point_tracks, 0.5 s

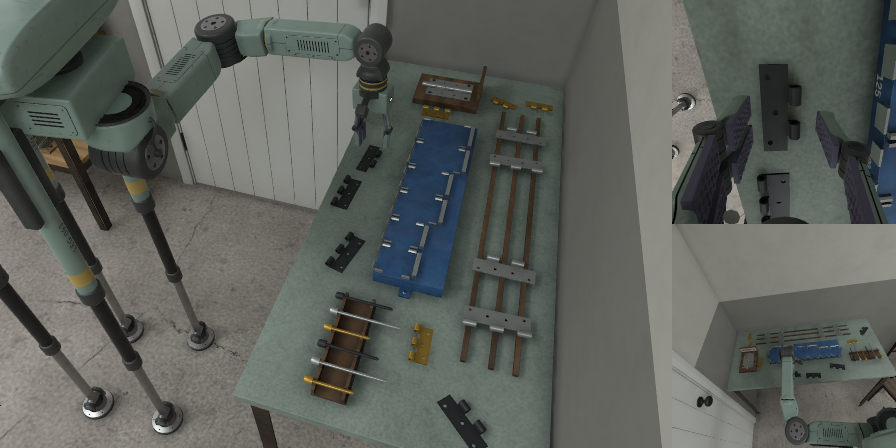R 91 -210 1274, 5 68 73, 92 26 -31, 53. Base. Camera 869, 0 -67 -75
0: (372.2, 95.2, 1.187)
1: (358.4, 134.4, 1.286)
2: (386.4, 140.5, 1.263)
base: (0.000, 0.000, 0.000)

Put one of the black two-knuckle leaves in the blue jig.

0: (370.3, 108.8, 1.212)
1: (357.3, 146.3, 1.311)
2: (384.8, 152.2, 1.288)
